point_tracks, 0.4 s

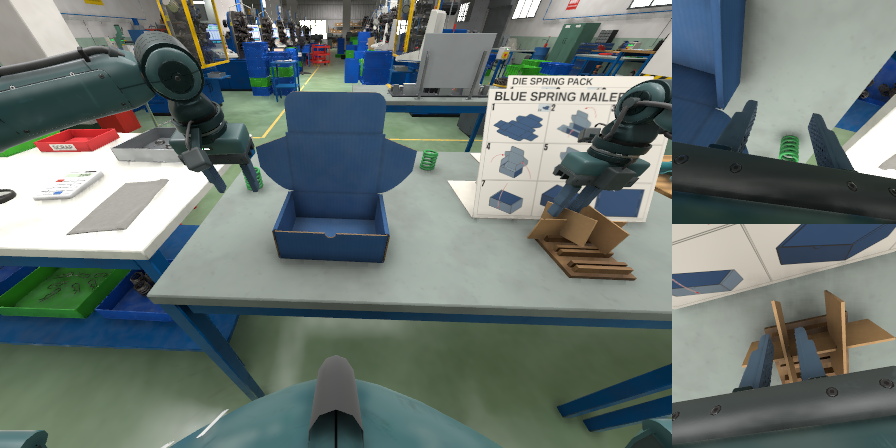R 491 -30 483, -1 76 65, 100 5 -4, 26. L -198 -78 451, 4 55 83, -100 2 3, 58. Base. Head 0 40. Camera 361, 0 -76 -65
0: (607.7, 156.3, 0.405)
1: (552.0, 208.9, 0.484)
2: (573.9, 209.8, 0.482)
10: (206.0, 130.8, 0.351)
11: (217.4, 184.8, 0.452)
12: (255.9, 183.7, 0.450)
base: (0.000, 0.000, 0.000)
head: (0.000, 0.703)

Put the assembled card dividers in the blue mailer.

0: (610.9, 152.5, 0.400)
1: (554.1, 206.2, 0.479)
2: (576.2, 207.1, 0.477)
10: (206.0, 130.7, 0.351)
11: (217.4, 184.7, 0.452)
12: (255.9, 183.6, 0.450)
